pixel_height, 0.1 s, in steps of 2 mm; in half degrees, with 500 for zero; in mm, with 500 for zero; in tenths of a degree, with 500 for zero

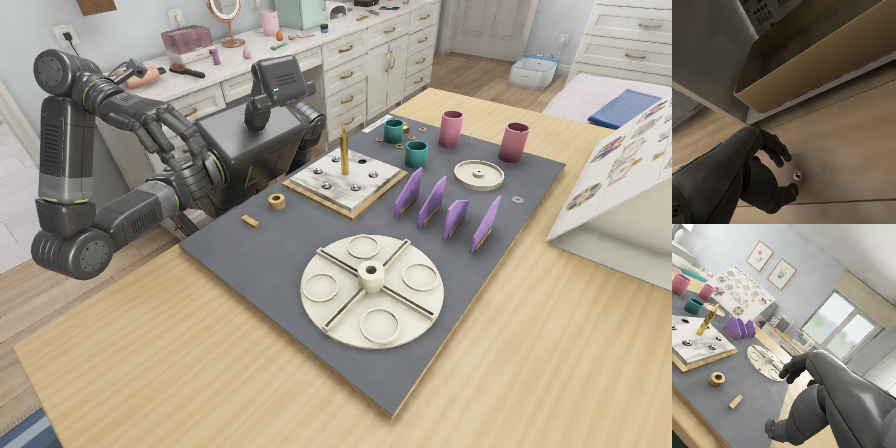R -268 305 527, 42 88 -21, 80 -47 -38, 58, tips 15 10 124, 24 83 126, 7 83 126, -10 41 66, -22 40 59. L 16 1295 1077, -5 100 2, -94 -5 35, 30, tips 15 -24 125, 24 -69 125, 6 -69 126, -10 -40 66, -21 -39 59. Base. Camera 1341, -3 66 75, 100 5 0

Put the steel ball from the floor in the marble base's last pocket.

R185159518500500500501t500500500i500500500m500500500r500500500l500500500 L352281020499500498499t500501500i500500500m500500500r500500500l501500500 B500500500
